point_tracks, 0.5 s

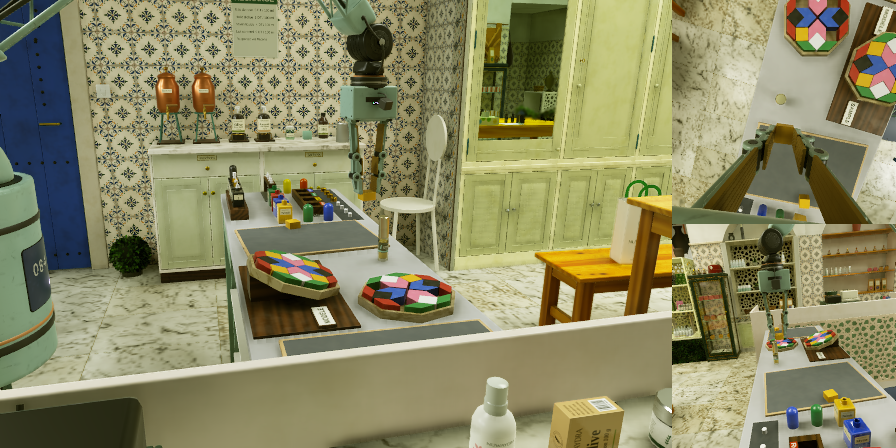R 78 -103 1357, 0 96 28, -92 11 -37, 34. Camera 1204, 1 -96 -27
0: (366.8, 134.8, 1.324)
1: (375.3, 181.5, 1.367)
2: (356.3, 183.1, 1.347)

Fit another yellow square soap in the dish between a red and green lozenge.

0: (371.8, 142.3, 1.208)
1: (374.4, 193.7, 1.245)
2: (366.8, 194.6, 1.237)
